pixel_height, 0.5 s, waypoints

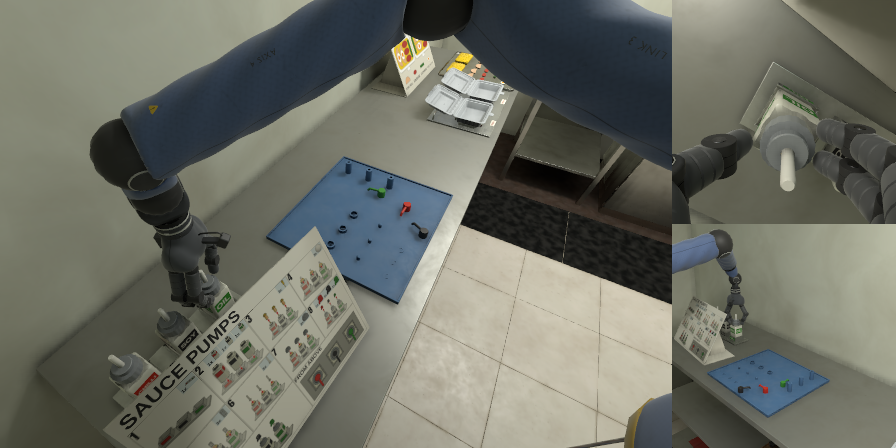R -274 592 371, 0 100 1, -7 1 -100, 54, tips 0 -39 177, 15 37 179, -15 37 179. Base. Camera 729, 0 74 67, 100 -1 0

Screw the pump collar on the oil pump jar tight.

R205281137499376500501t500500500i500500500m500500500 B500500500
